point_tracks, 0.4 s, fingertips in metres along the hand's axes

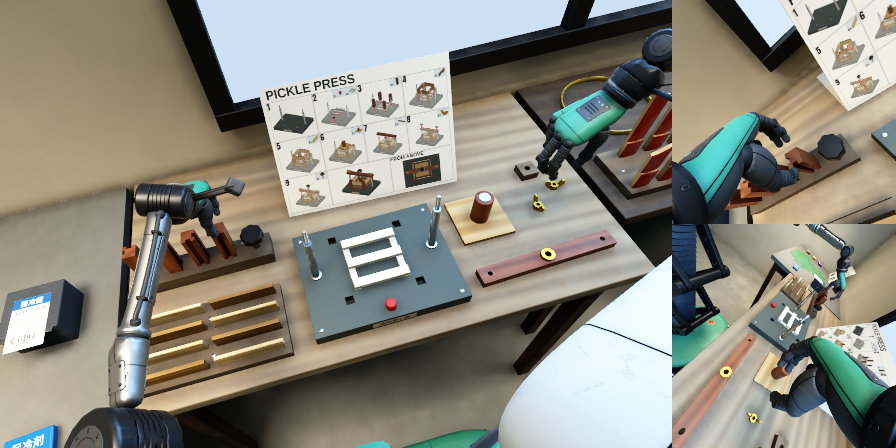R 419 -104 766, 10 58 81, -96 28 -9, 38, tips 15 20 124, 24 73 126, 6 73 125, -10 40 66, -21 39 59. L -247 -4 836, 9 59 80, 24 77 -59, 41, tips 15 -19 125, 24 -75 125, 7 -75 125, -10 -40 66, -21 -39 59. Base. Camera 796, -10 -58 -81
0: (589.6, 114.1, 0.669)
1: (578.1, 161.8, 0.768)
2: (549.3, 170.3, 0.763)
3 thumb: (0.015, 0.020, 0.124)
4 index: (0.024, 0.073, 0.126)
5 middle: (0.006, 0.073, 0.125)
6 ring: (-0.010, 0.040, 0.066)
7 little: (-0.021, 0.039, 0.059)
10: (189.4, 181.0, 0.739)
11: (212.8, 232.9, 0.818)
12: (210.7, 209.6, 0.854)
13 thumb: (0.015, -0.019, 0.125)
14 index: (0.024, -0.075, 0.125)
15 middle: (0.007, -0.075, 0.125)
16 ring: (-0.010, -0.040, 0.066)
17 little: (-0.021, -0.039, 0.059)
base: (0.000, 0.000, 0.000)

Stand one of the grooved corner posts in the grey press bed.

0: (589.3, 114.3, 0.669)
1: (577.9, 161.9, 0.769)
2: (549.3, 170.4, 0.764)
10: (196.2, 191.4, 0.762)
11: (218.6, 240.7, 0.841)
12: (216.3, 217.7, 0.877)
13 thumb: (0.015, -0.020, 0.124)
14 index: (0.024, -0.074, 0.126)
15 middle: (0.006, -0.074, 0.125)
